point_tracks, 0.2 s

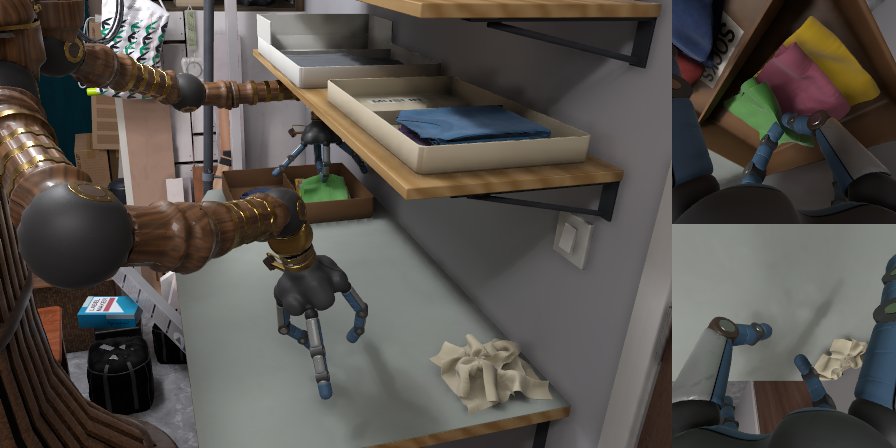R -9 211 1157, 29 81 51, 96 -23 -17, 54, tips 0 -37 179, 146 0 158, 0 37 179, -146 0 158. L -41 -149 2005, 4 98 18, -28 -16 95, 0, tips 0 9 178, 153 0 151, 0 -10 177, -139 0 161. Camera 1552, 3 -91 -41
0: (310.4, 287.8, 1.097)
1: (311.3, 341.3, 1.164)
2: (349.6, 333.3, 1.151)
3: (0.000, -0.037, 0.179)
4: (0.146, 0.000, 0.158)
5: (0.000, 0.037, 0.179)
6: (-0.146, 0.000, 0.158)
10: (320.5, 138.6, 1.983)
11: (321.4, 176.1, 2.015)
12: (323.0, 176.6, 1.996)
13: (0.000, 0.009, 0.178)
14: (0.153, 0.000, 0.151)
15: (0.000, -0.010, 0.177)
16: (-0.139, 0.000, 0.161)

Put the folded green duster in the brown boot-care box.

0: (310.4, 287.9, 1.097)
1: (311.3, 341.3, 1.164)
2: (349.6, 333.4, 1.151)
4: (0.147, 0.000, 0.157)
6: (-0.146, 0.000, 0.157)
10: (320.4, 138.6, 1.983)
11: (321.0, 175.9, 2.018)
12: (323.3, 176.7, 1.992)
13: (0.000, 0.020, 0.179)
14: (0.154, 0.000, 0.150)
15: (0.000, -0.017, 0.178)
